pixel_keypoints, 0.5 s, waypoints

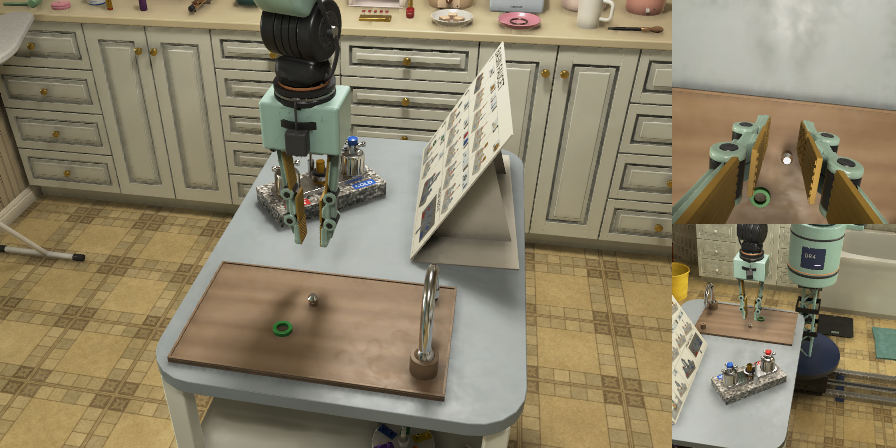R -38 7 1139, 3 82 58, 97 12 -21, 30. Base. Camera 765, -3 -83 -56

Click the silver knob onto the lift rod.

R473477478460566478491573477 B500500500
